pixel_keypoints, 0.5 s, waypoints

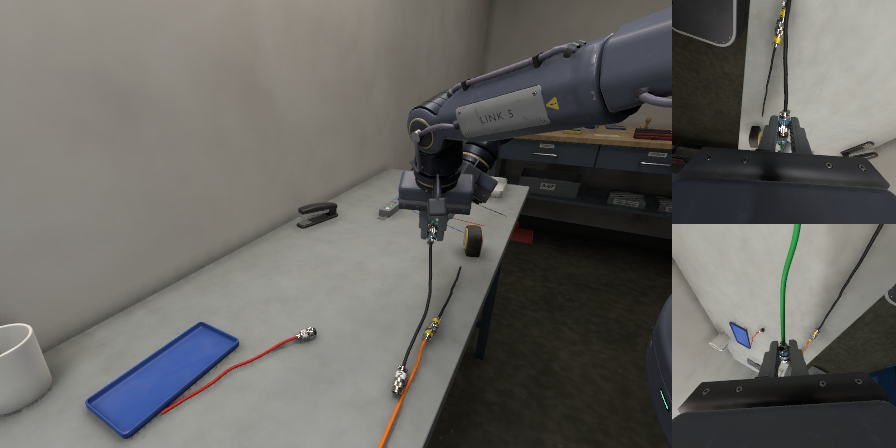R 192 -6 681, -53 85 0, 84 53 -4, 14. L 173 15 639, 14 68 71, -95 -10 29, 17. Camera 1275, -2 -92 -40

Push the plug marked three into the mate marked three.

R632414499595489503604497504 L599427513589507500601508508
